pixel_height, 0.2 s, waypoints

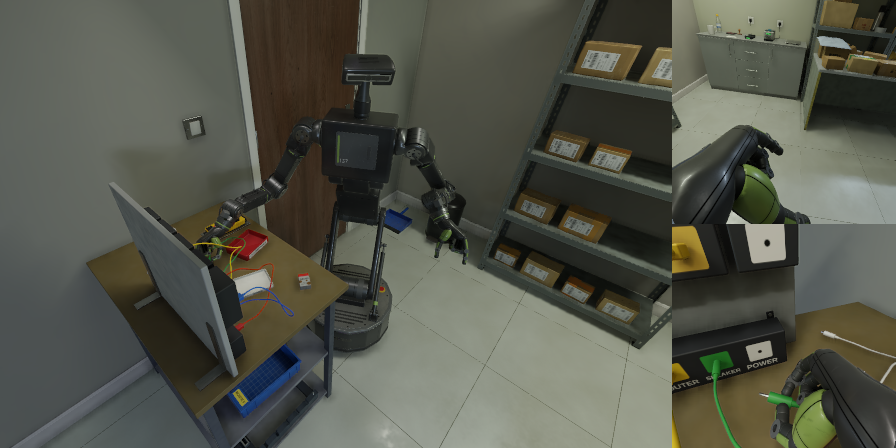R -450 861 885, 14 77 -63, -97 -1 -24, 2, tips 17 34 106, 18 57 108, 7 44 65, -10 42 58, -22 41 52. L 428 769 844, -21 75 -63, -95 0 32, 54, tips 15 0 125, 15 -94 126, 7 -44 74, -10 -40 66, -21 -39 59. Base. Camera 909, 2 60 80, 100 -3 0

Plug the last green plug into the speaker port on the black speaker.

R207248098493515498499t500502499i500497498m500500501r500499501l501500501 L450257139500499500501t500500500i500500500m500500500r500500500l500500499 B500500500
